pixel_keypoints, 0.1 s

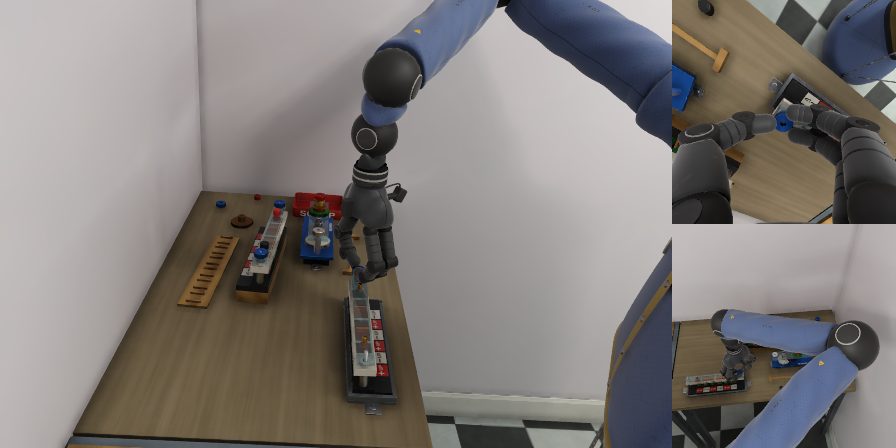R 45 87 1007, -7 89 45, 52 42 -74, 12, tips 0 -21 158, 15 11 160, -15 16 159. Base. Camera 611, 8 -89 -45

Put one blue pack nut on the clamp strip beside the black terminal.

R528483500521566497523574503t500507497i500494498m500492496
